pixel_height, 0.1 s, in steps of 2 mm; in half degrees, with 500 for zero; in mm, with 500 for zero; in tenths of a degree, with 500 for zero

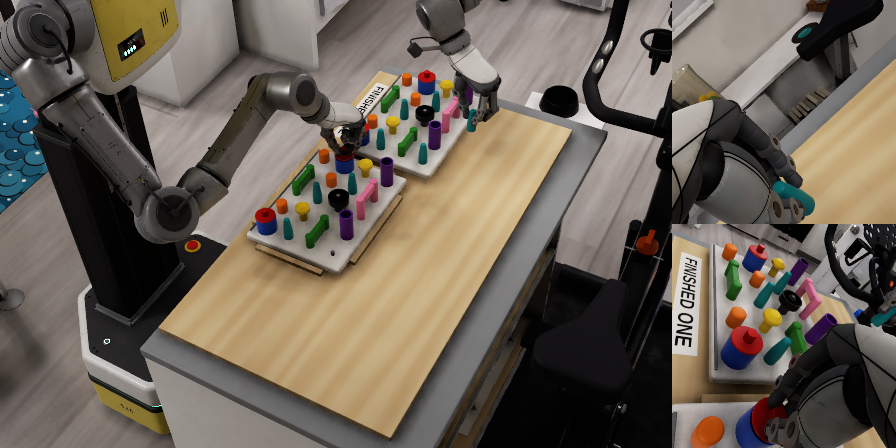R -42 1276 1436, 0 100 0, 90 0 44, 6, tips 17 40 134, 25 64 135, 7 61 135, -11 46 60. L 231 1208 1447, 0 100 0, -77 0 64, 9, tips 16 -36 135, 25 -60 136, 7 -61 135, -11 -47 60. Base. Camera 2190, -3 72 69, 100 5 0

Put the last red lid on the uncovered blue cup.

R342149454500500500494t498508498i499499500m499493497r500499500 L472115491500500500491t499486496i498511496m500501500r500501501 B500500500
